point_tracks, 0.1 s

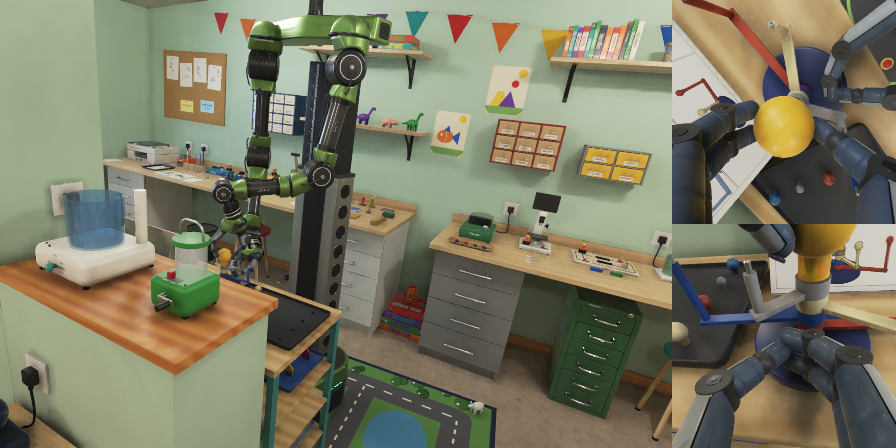R -376 186 1499, -34 57 -74, -94 -20 28, 0, tips 0 -3 144, 12 5 146, -12 5 146. L -405 110 1444, -35 92 20, 89 25 39, 42, tips 0 31 145, 12 -29 146, -12 -28 146. Base. Camera 1443, 11 -95 -29
0: (251.7, 252.3, 1.588)
1: (238.1, 272.8, 1.496)
2: (233.5, 271.6, 1.502)
3: (0.000, -0.003, 0.144)
4: (0.012, 0.005, 0.146)
5: (-0.012, 0.005, 0.146)
10: (233.5, 223.0, 1.419)
11: (232.3, 254.9, 1.456)
12: (215.4, 251.2, 1.432)
13: (0.000, 0.031, 0.145)
14: (0.012, -0.029, 0.146)
15: (-0.012, -0.028, 0.146)
base: (0.000, 0.000, 0.000)

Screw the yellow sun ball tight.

0: (251.6, 252.8, 1.589)
1: (238.1, 273.5, 1.498)
2: (233.4, 272.2, 1.504)
4: (0.012, 0.004, 0.146)
5: (-0.012, 0.004, 0.146)
10: (231.9, 224.6, 1.401)
11: (229.0, 256.2, 1.437)
12: (218.3, 250.6, 1.446)
13: (0.000, 0.020, 0.142)
14: (0.012, -0.021, 0.145)
15: (-0.012, -0.022, 0.145)
